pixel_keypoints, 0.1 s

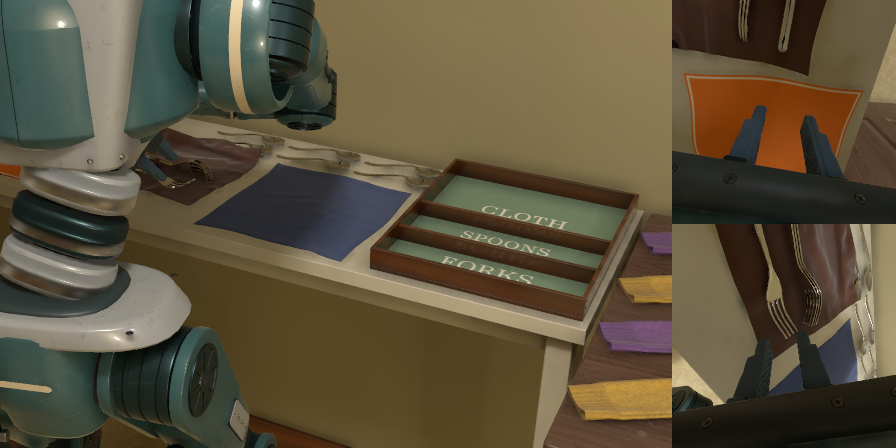R -270 -93 1587, 35 44 83, 44 -86 27, 26. L -447 -192 1706, -2 89 46, -57 37 -73, 36. Base. Camera 719, 1 -89 -46

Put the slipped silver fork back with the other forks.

R297339499326425496341390498 L228225500 B500500500
